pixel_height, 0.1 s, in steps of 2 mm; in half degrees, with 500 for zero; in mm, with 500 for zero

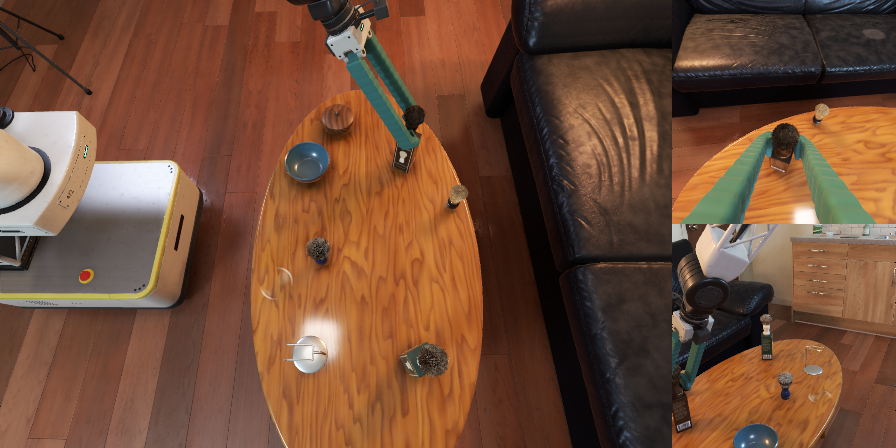R 152 693 549, 52 84 -13, -25 0 -97, 45. Camera 1314, -5 92 39, 100 5 0

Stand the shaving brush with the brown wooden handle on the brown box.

R409127311500500500535
